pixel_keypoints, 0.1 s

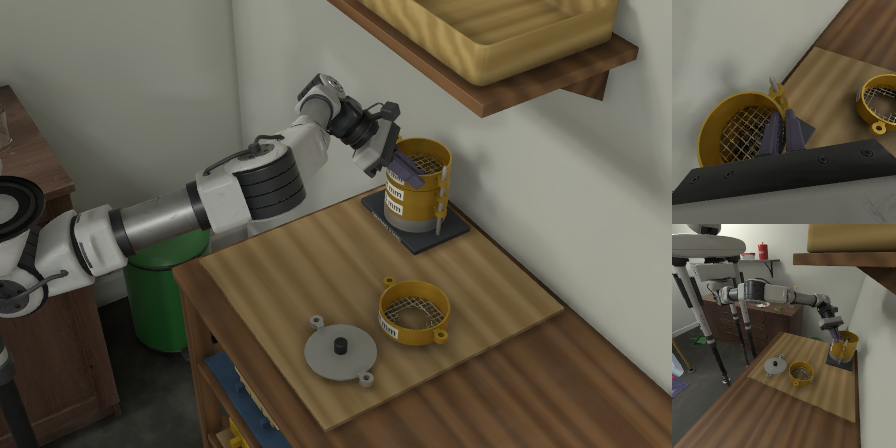R 143 -80 1610, 75 60 28, -23 64 -74, 7. Camera 1138, 0 -76 -65

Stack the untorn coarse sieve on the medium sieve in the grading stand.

R530369501582420506577444496
